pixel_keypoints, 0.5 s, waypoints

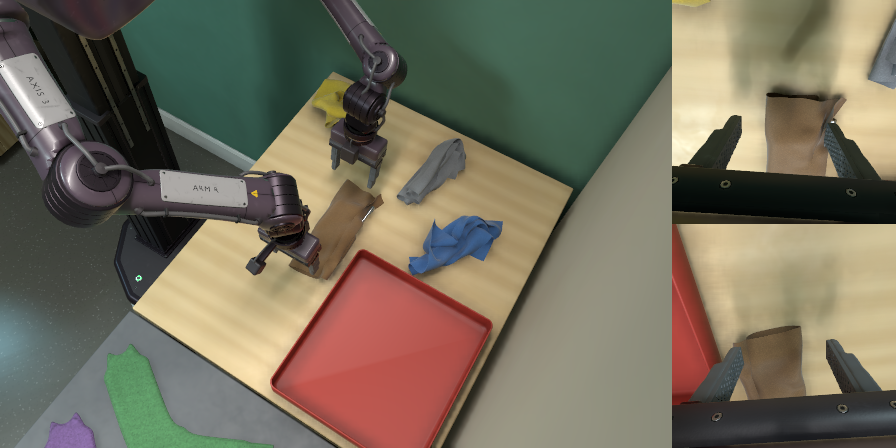R -82 67 1199, 4 40 92, -85 -47 25, 80. L 38 -112 1301, -8 57 82, 85 47 -25, 80. Base. Camera 1957, 2 -48 -88

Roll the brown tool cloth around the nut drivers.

R449520487477569489438535488 L529357496542431495502401495 B500500500
